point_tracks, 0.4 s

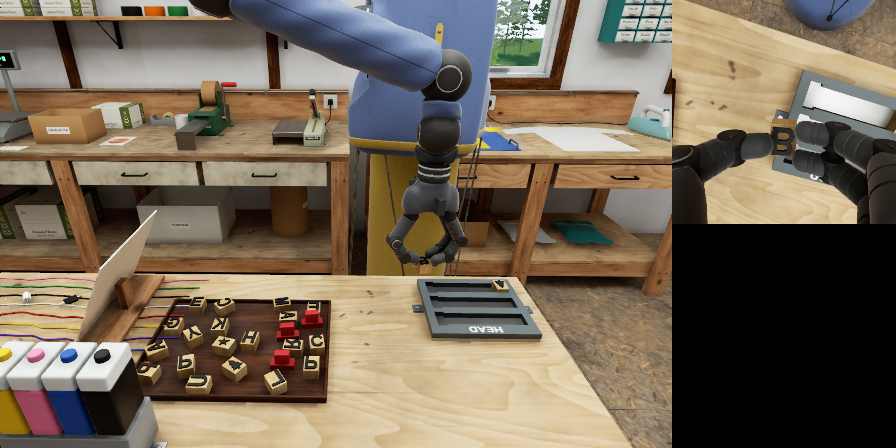R 180 77 846, -2 91 41, 98 -7 20, 18, tips 0 -22 159, 15 19 160, -15 19 160. Base. Camera 554, 0 -90 -44
0: (428.7, 206.0, 0.797)
1: (413.7, 261.1, 0.842)
2: (431.1, 259.4, 0.849)
3: (0.000, -0.022, 0.159)
4: (0.015, 0.019, 0.160)
5: (-0.015, 0.019, 0.160)
base: (0.000, 0.000, 0.000)

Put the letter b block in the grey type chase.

0: (477.0, 209.0, 0.834)
1: (463.8, 262.2, 0.876)
2: (474.6, 262.1, 0.878)
3: (0.000, -0.015, 0.156)
4: (0.015, 0.014, 0.157)
5: (-0.015, 0.014, 0.158)
